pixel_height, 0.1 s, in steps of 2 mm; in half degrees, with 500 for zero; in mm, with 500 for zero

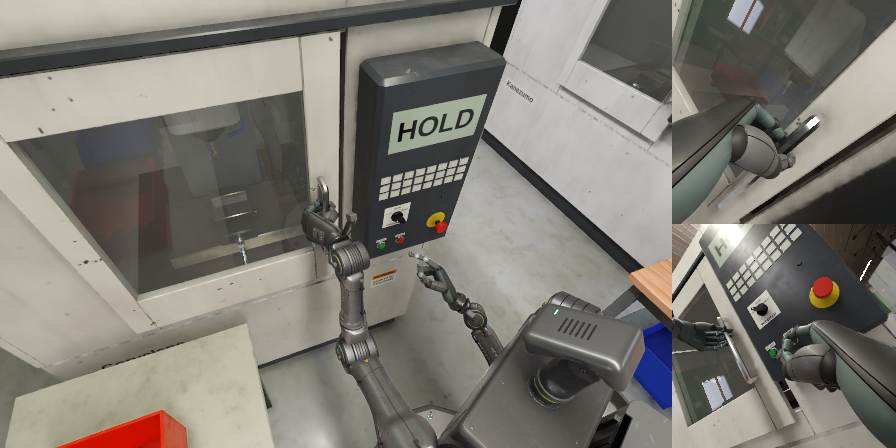R 249 1000 659, -100 1 8, 6 -55 83, 0, tips 39 93 113, 34 130 144, 6 48 76, -12 45 70, -26 45 65. L -31 747 746, 19 28 94, 98 0 -20, 3, tips 19 -42 148, 24 -61 147, 5 -65 147, -15 -69 145, -33 -68 130. Camera 2023, 0 74 67, 100 0 0

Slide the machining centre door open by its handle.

R409276512500500500500t500500500i500501500m500499501r500499500l500500500 L306208638500494500497t500493498i500497501m500498501r500501500l500499500
